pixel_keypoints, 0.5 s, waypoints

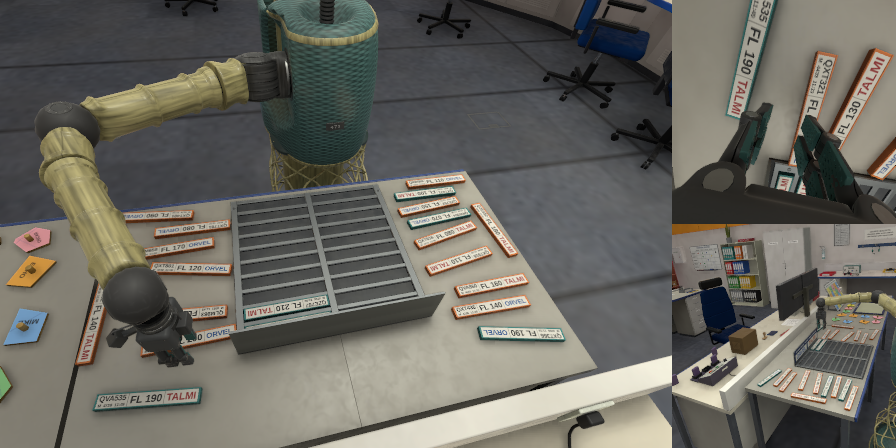R -323 257 725, -4 63 77, -14 -77 62, 41. Base. Camera 817, 5 -64 -77

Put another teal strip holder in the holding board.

R285713444307767448314718452 B500500500
